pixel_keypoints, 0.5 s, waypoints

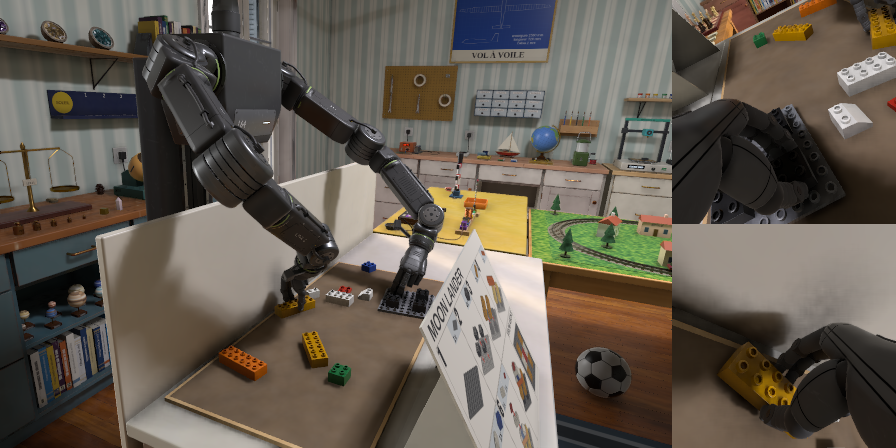R -96 188 1001, 6 94 34, -63 -23 74, 26, tips 13 20 104, 20 58 105, 5 58 105, -8 36 48, -18 35 43. L 158 165 1083, -32 89 33, 26 -25 93, 26, tips 12 -19 104, 21 -57 105, 5 -58 105, -9 -35 47, -18 -35 43. Base. Camera 481, 3 -96 -27

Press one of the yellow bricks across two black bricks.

R454548500462621506456613495t504528489i498485496m499487495r500499501l500500500 L577535499560592493559599506t502472490i498513496m500514495r500500500l501501501 B500500500
